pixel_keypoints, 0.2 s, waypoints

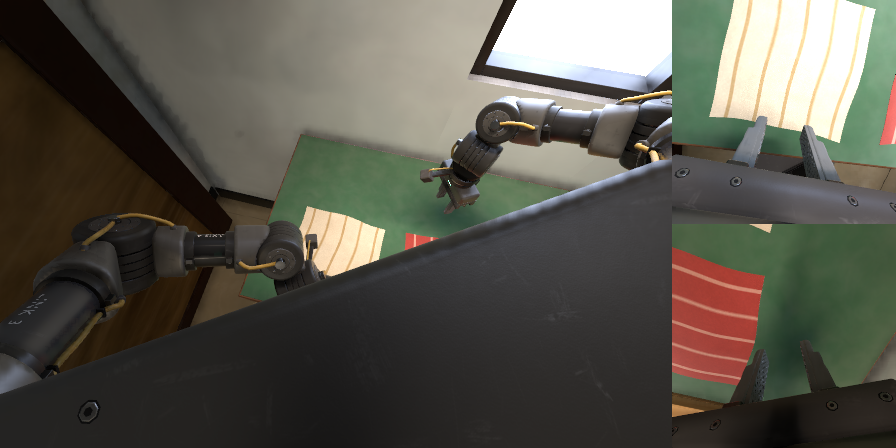R 289 -58 831, 0 41 91, -27 -88 40, 39. L -45 136 763, 9 14 99, 95 30 -13, 40. Base. Head -20 66. Camera 861, 0 -41 -91

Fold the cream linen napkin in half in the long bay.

R599427502592478503581451501 L472585500492587500469576500 B500500500 E500500
